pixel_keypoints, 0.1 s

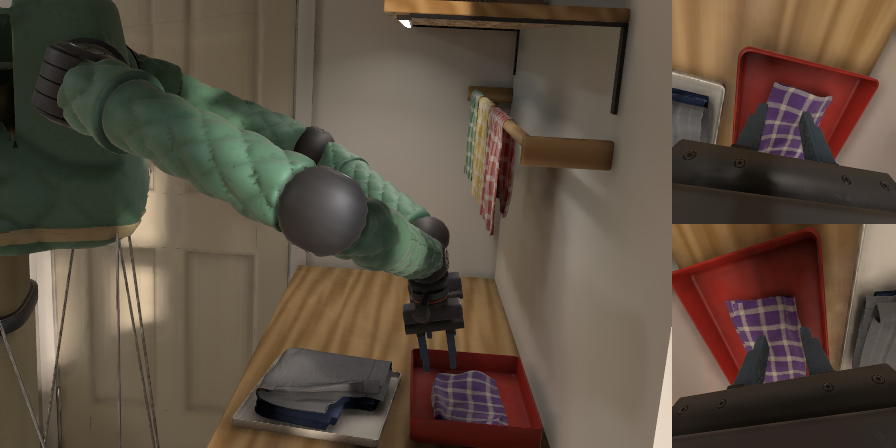R 200 268 1536, 16 96 22, -98 13 12, 39. L 225 229 1707, 16 96 22, 98 -13 -12, 39. Base. Camera 1529, 5 -97 -23

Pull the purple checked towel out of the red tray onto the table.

R603641502617729503590729502 L604599500617679501592679500 B500500500
